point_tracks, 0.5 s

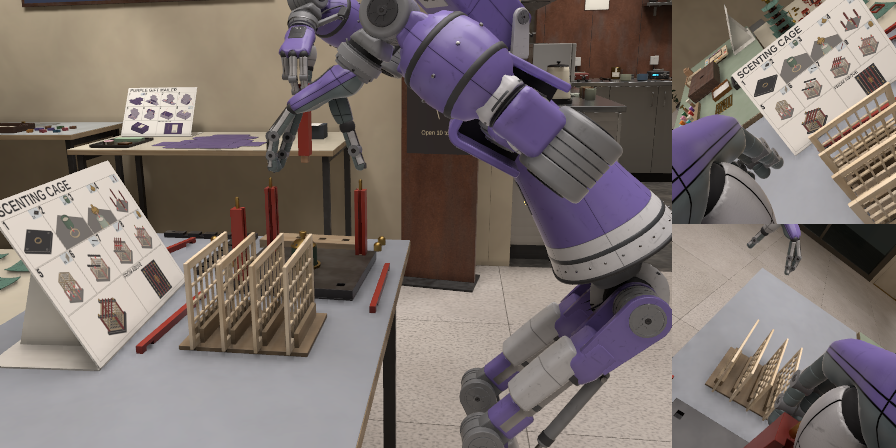R -68 -277 1417, 3 97 25, -24 25 -94, 19, tips 15 29 124, 24 64 125, 6 63 125, -10 42 59. L -25 -88 961, 2 97 25, 98 2 -17, 96, tips 15 12 123, 21 -106 124, 4 -106 125, -13 -107 122. Base. Camera 481, -2 -97 -25
0: (300.5, 31.6, 1.387)
1: (305.4, 90.4, 1.436)
2: (300.0, 91.7, 1.399)
3: (0.015, 0.029, 0.124)
4: (0.024, 0.064, 0.125)
5: (0.006, 0.063, 0.125)
6: (-0.010, 0.042, 0.059)
10: (315.1, 74.5, 0.931)
11: (358.1, 161.0, 0.951)
12: (278.1, 160.6, 0.971)
13: (0.015, 0.012, 0.123)
14: (0.021, -0.106, 0.124)
15: (0.004, -0.106, 0.125)
16: (-0.013, -0.107, 0.122)
base: (0.000, 0.000, 0.000)

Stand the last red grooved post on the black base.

0: (324.5, 36.2, 1.277)
1: (327.6, 100.1, 1.319)
2: (324.5, 101.1, 1.296)
3: (0.016, 0.037, 0.122)
4: (0.023, 0.059, 0.124)
5: (0.006, 0.060, 0.124)
10: (315.3, 74.4, 0.931)
11: (358.2, 161.1, 0.951)
12: (278.2, 160.5, 0.971)
